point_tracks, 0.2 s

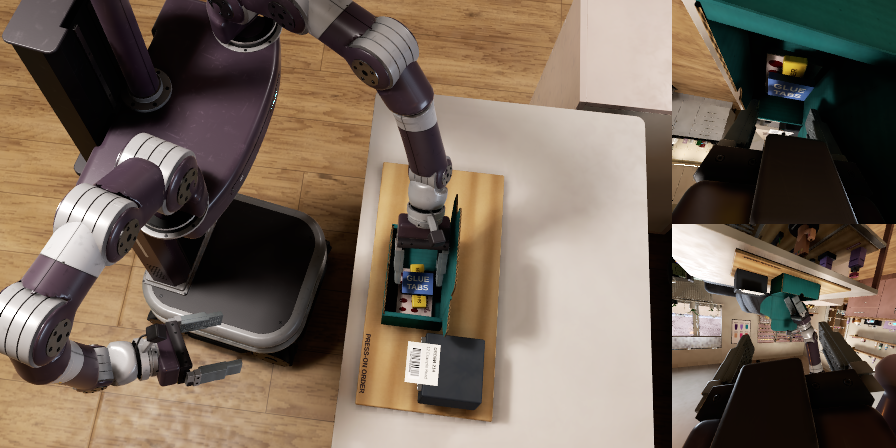R -192 204 1355, 88 -12 45, -40 -70 60, 94. L 158 100 1511, -4 88 47, 100 6 -3, 68. Base. Camera 1521, 0 -39 -92
0: (154.4, 355.2, 1.300)
1: (234.1, 368.4, 1.321)
2: (213.2, 316.1, 1.389)
10: (423.7, 219.9, 1.455)
11: (440.6, 276.8, 1.510)
12: (394.6, 273.7, 1.512)
base: (0.000, 0.000, 0.000)

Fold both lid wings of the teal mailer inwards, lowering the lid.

0: (154.3, 355.0, 1.300)
1: (233.9, 368.3, 1.321)
2: (213.1, 316.1, 1.389)
10: (419.9, 200.1, 1.428)
11: (432.8, 254.2, 1.493)
12: (401.0, 254.2, 1.495)
